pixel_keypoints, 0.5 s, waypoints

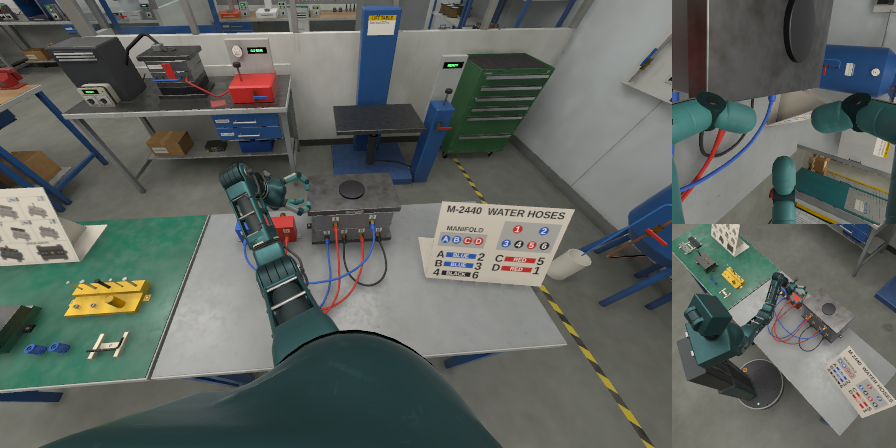R -92 -85 735, 81 4 58, 58 -21 -79, 44, tips 0 -30 137, 26 15 137, -26 15 137. Base. Camera 800, 0 -63 -78

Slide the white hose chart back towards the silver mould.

R497434551525457515533456488t500500500i500500500m500501500 B500500500
